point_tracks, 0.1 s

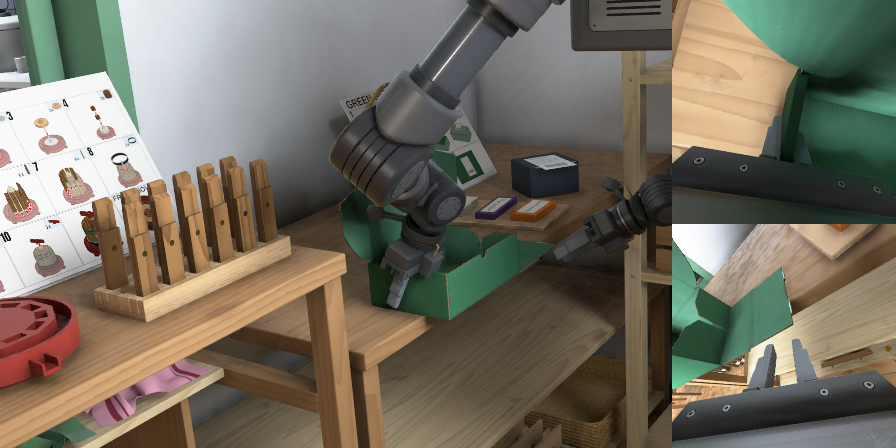R 434 57 1788, -74 48 47, 59 15 79, 23. L 103 124 1582, -25 81 53, 62 -28 73, 9. Base. Camera 1331, -10 -95 -28
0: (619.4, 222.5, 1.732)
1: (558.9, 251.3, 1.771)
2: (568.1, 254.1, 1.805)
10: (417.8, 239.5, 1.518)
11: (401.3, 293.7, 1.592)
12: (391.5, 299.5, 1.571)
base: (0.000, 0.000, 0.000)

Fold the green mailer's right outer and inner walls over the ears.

0: (616.9, 224.3, 1.736)
1: (556.7, 253.0, 1.775)
2: (565.9, 255.8, 1.810)
10: (417.7, 240.1, 1.519)
11: (399.7, 295.1, 1.590)
12: (392.9, 299.2, 1.575)
